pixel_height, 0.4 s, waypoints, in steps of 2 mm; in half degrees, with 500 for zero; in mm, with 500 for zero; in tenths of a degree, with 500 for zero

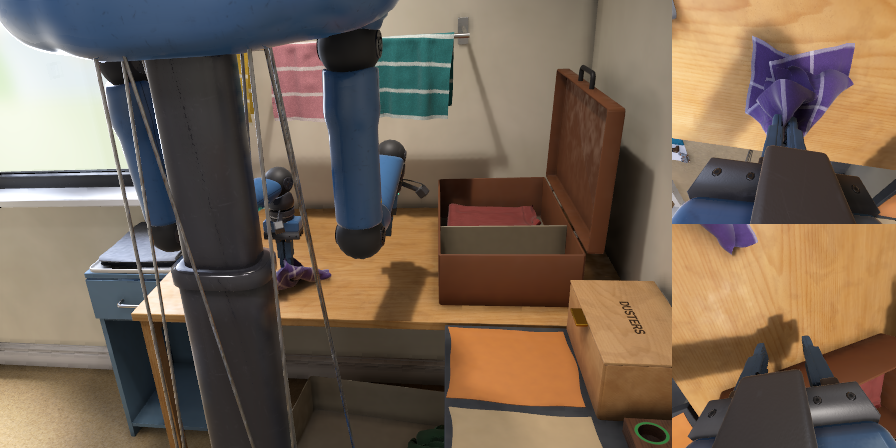R 91 604 1434, -5 95 32, 16 -31 94, 50. L -183 674 1390, -1 100 -4, 99 0 -17, 9. Base. Camera 1516, -3 38 92, 100 8 0

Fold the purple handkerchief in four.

R386223456 L286276405496500500515 B500500500
